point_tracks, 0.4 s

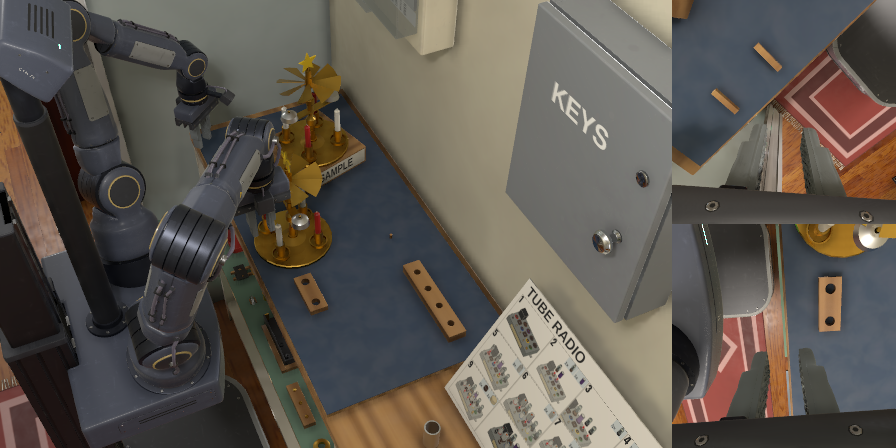R -141 5 1549, 2 68 73, 91 -32 27, 23. L -317 -203 1920, 2 69 73, -44 66 -61, 27. Base. Camera 1386, -3 -69 -73
0: (255.3, 180.4, 1.462)
1: (250.7, 229.1, 1.544)
2: (271.7, 221.9, 1.555)
10: (193.8, 96.9, 1.833)
11: (195.9, 143.4, 1.906)
12: (206.6, 131.7, 1.934)
base: (0.000, 0.000, 0.000)

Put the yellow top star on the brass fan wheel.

0: (253.4, 192.8, 1.459)
1: (248.8, 241.1, 1.540)
2: (269.9, 233.8, 1.552)
10: (193.9, 96.9, 1.833)
11: (196.0, 143.4, 1.906)
12: (206.7, 131.7, 1.935)
